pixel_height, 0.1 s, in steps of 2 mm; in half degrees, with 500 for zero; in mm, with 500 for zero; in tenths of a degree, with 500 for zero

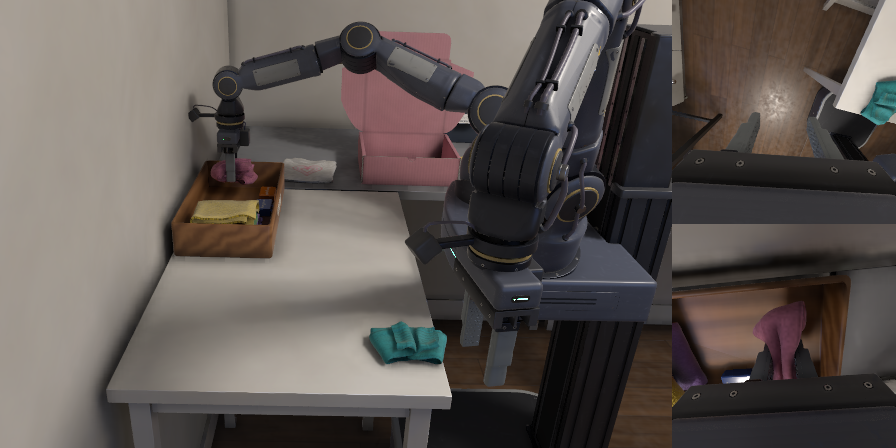R -236 538 1421, 0 100 -1, -1 1 100, 22. L 175 413 558, 0 100 0, -18 0 98, 59. Base. Camera 1371, 1 42 91, 100 -3 0

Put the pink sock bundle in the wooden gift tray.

R231182405500500500499 L481353479 B500500500
